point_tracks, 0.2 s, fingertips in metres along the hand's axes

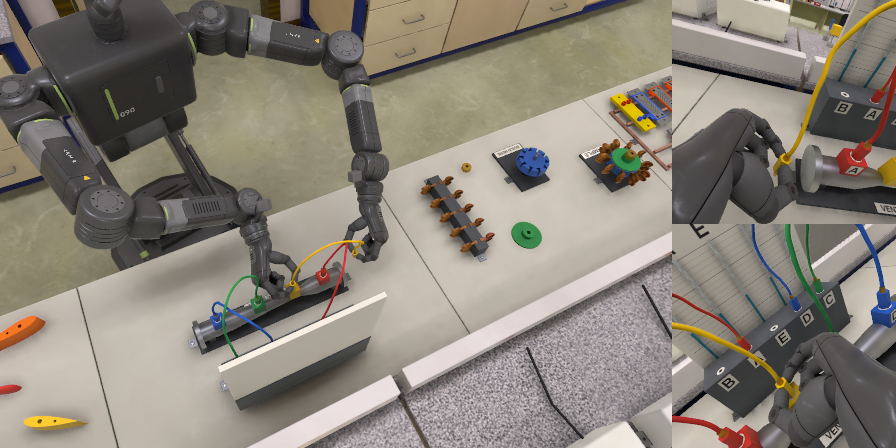R -91 145 1109, 80 56 23, -40 78 -48, 2, tips 19 35 106, 19 57 107, 6 45 62, -10 43 55, -22 42 51. L 41 79 1187, -57 79 24, -72 -62 31, 2, tips 17 -35 105, 18 -59 108, 6 -45 62, -10 -43 56, -22 -42 51. Base. Camera 1120, 7 -51 -86
0: (250.5, 258.4, 1.081)
1: (297.0, 283.1, 1.115)
2: (292.7, 291.1, 1.104)
3 thumb: (0.019, 0.035, 0.106)
4 index: (0.019, 0.057, 0.107)
5 middle: (0.006, 0.045, 0.062)
6 ring: (-0.010, 0.043, 0.055)
7 little: (-0.022, 0.042, 0.051)
10: (381.5, 216.4, 1.158)
11: (348.7, 252.6, 1.190)
12: (355.5, 258.5, 1.183)
13 thumb: (0.017, -0.035, 0.105)
14 index: (0.018, -0.059, 0.108)
15 middle: (0.006, -0.045, 0.062)
16 ring: (-0.010, -0.043, 0.056)
17 little: (-0.022, -0.042, 0.051)
base: (0.000, 0.000, 0.000)

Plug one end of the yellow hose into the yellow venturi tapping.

0: (250.5, 258.5, 1.082)
1: (296.7, 283.4, 1.115)
2: (292.9, 290.8, 1.106)
3 thumb: (0.019, 0.034, 0.106)
4 index: (0.020, 0.057, 0.107)
6 ring: (-0.010, 0.044, 0.055)
7 little: (-0.021, 0.041, 0.051)
10: (381.4, 216.4, 1.158)
11: (349.1, 252.9, 1.190)
12: (355.1, 258.2, 1.184)
13 thumb: (0.019, -0.041, 0.102)
14 index: (0.019, -0.053, 0.105)
15 middle: (0.006, -0.044, 0.063)
16 ring: (-0.010, -0.044, 0.055)
